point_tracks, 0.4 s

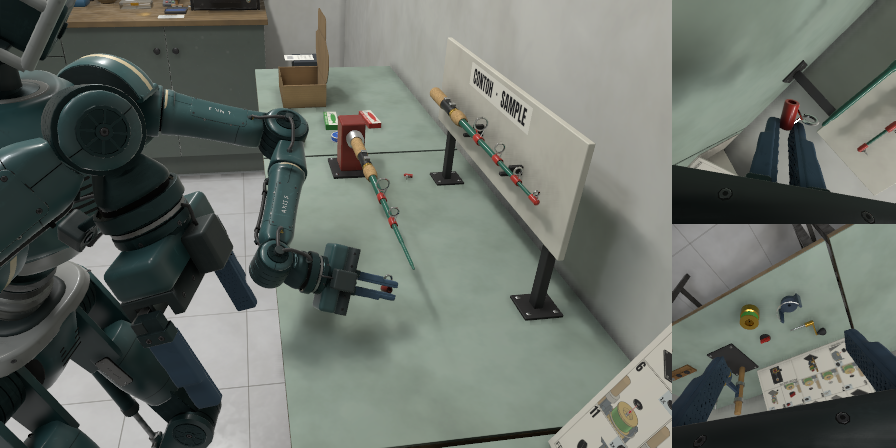R -97 102 499, 37 82 44, 11 -51 85, 110. L 89 112 969, 92 23 31, 22 -97 7, 10. Base. Camera 1505, 2 -85 -52
0: (154.9, 227.9, 0.446)
1: (200.9, 396.0, 0.443)
2: (242.9, 293.3, 0.554)
10: (321.9, 274.5, 0.932)
11: (389.2, 280.1, 0.970)
12: (385.3, 297.6, 0.968)
base: (0.000, 0.000, 0.000)

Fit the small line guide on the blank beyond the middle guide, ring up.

0: (155.0, 227.7, 0.446)
1: (201.1, 395.7, 0.443)
2: (243.0, 293.1, 0.554)
10: (339.6, 285.5, 0.921)
11: (410.8, 282.1, 0.942)
12: (408.6, 293.4, 0.949)
